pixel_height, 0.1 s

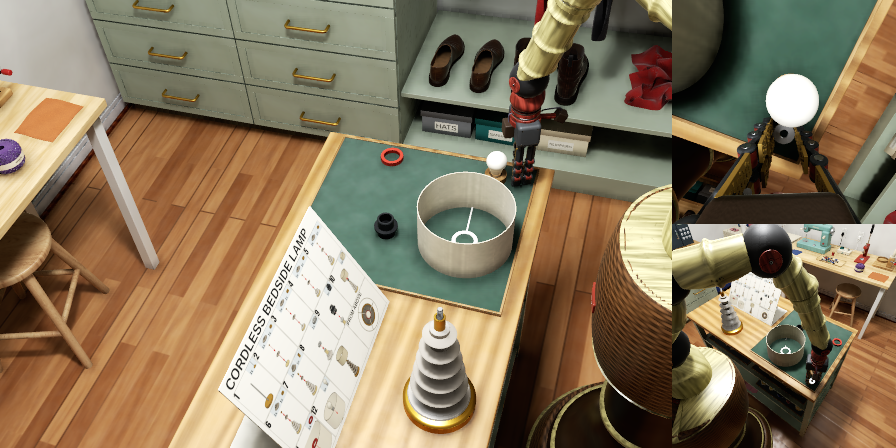R 310 1353 1328, 0 100 -1, -9 1 100, 29. Base. Camera 1383, -7 75 66, 100 9 0

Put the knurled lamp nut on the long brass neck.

R520167044501498500482
